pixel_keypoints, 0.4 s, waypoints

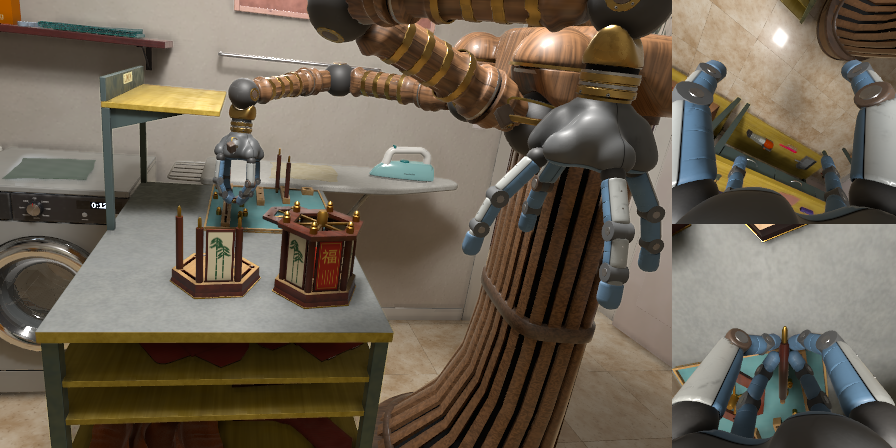R -277 -73 1409, -11 98 18, -69 -21 69, 20, tips 0 -20 178, 19 3 178, 2 19 177, -20 -1 177. L 274 32 615, -11 94 33, -2 -33 94, 195, tips 0 110 179, 110 0 179, 0 -110 179, -110 0 179. Base. Camera 544, 10 -94 -33

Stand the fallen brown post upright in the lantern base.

R407393490403455456397457449t501508496i492491496m492492496r509508495 L750392500 B500500500
